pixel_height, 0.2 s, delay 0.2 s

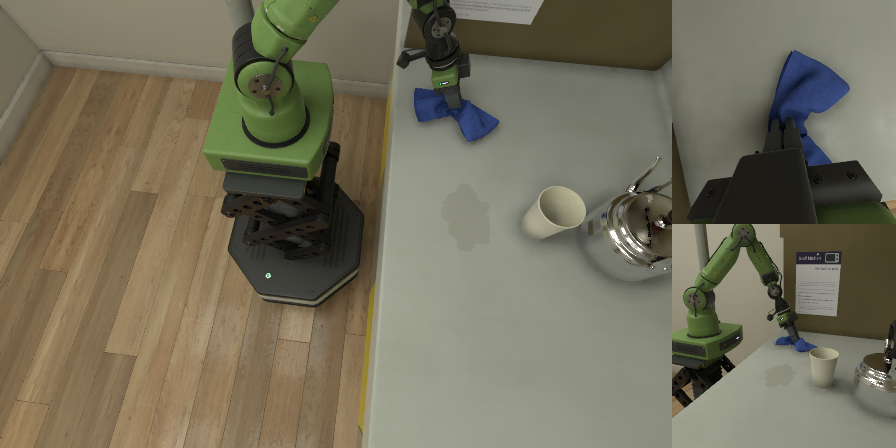R 279 681 588, 44 90 -8, -18 0 -98, 7. Camera 706, 0 93 38, 100 0 0

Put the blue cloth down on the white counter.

R453100024501500500533
